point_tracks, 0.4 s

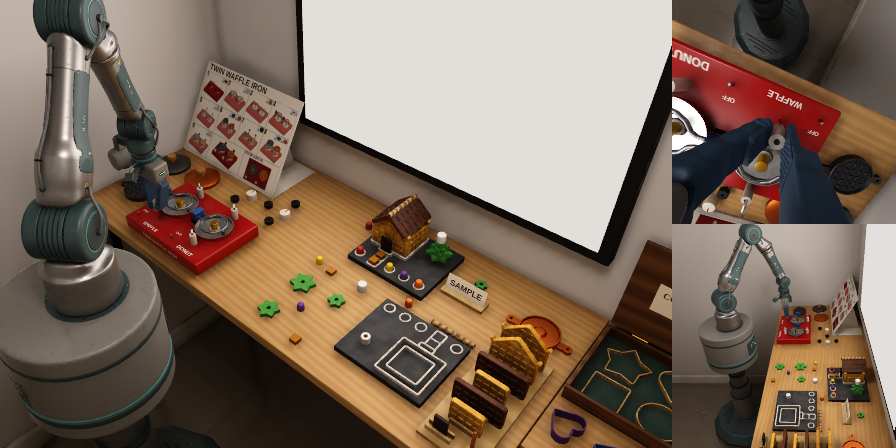R -491 -57 1710, -1 76 65, -82 -38 43, 15. Base. Camera 1139, 0 -77 -63
0: (145.5, 165.7, 1.632)
1: (158.3, 204.4, 1.702)
2: (149.2, 199.7, 1.717)
base: (0.000, 0.000, 0.000)

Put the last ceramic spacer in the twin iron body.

0: (145.6, 166.1, 1.634)
1: (157.4, 204.2, 1.705)
2: (150.4, 200.6, 1.717)
